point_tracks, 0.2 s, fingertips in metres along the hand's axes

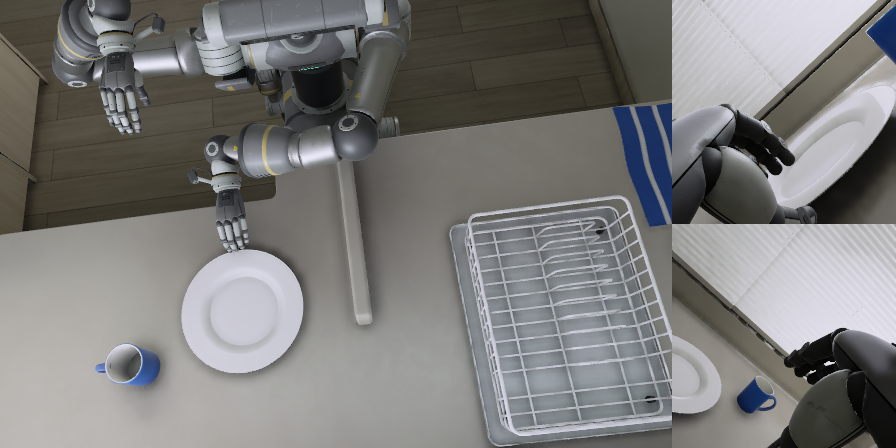R -375 -211 1017, 13 74 66, 5 66 -75, 81, tips 13 -10 103, 18 89 104, 3 90 105, -11 90 102, -24 88 86. L -230 39 1178, 16 84 52, -7 -52 85, 35, tips 13 -15 104, 18 -63 105, 3 -64 105, -10 -64 102, -23 -65 92. Camera 1146, -9 -34 -94
0: (114.4, 54.0, 0.937)
1: (145.4, 100.4, 1.055)
2: (133.6, 127.1, 0.980)
3 thumb: (0.013, -0.010, 0.103)
4 index: (0.018, 0.089, 0.104)
5 middle: (0.003, 0.090, 0.105)
6 ring: (-0.011, 0.090, 0.102)
7 little: (-0.024, 0.088, 0.086)
10: (216.6, 193.8, 1.115)
11: (232.9, 233.9, 1.202)
12: (230.5, 247.5, 1.155)
13 thumb: (0.013, -0.015, 0.104)
14 index: (0.018, -0.063, 0.105)
15 middle: (0.003, -0.064, 0.105)
16 ring: (-0.010, -0.064, 0.102)
17 little: (-0.023, -0.065, 0.092)

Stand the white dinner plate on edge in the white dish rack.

0: (114.4, 53.7, 0.937)
1: (145.4, 100.2, 1.055)
2: (133.6, 126.9, 0.979)
10: (220.0, 201.6, 1.130)
11: (235.8, 240.7, 1.216)
12: (233.5, 254.4, 1.169)
